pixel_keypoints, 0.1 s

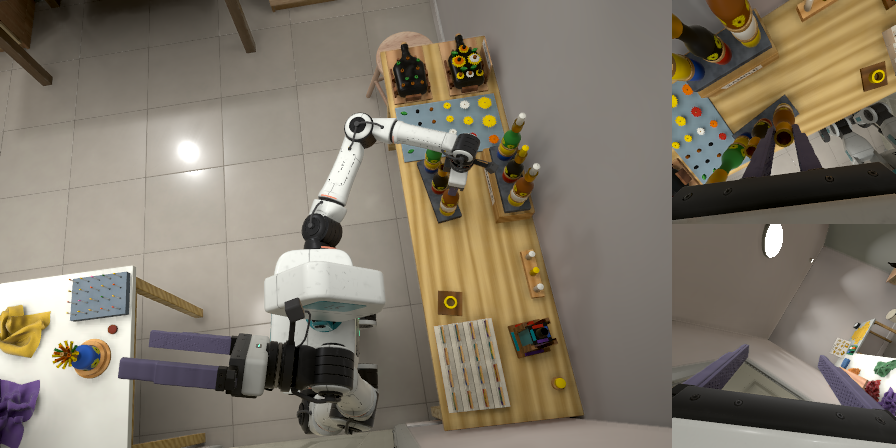R -260 175 682, -99 -13 -10, -10 -3 99, 128. L 370 -118 1572, 9 33 94, -24 92 -30, 31. Base. Camera 1694, -10 -33 -94

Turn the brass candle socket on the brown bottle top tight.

R398702500 L621418500614447503618440496 B500500500
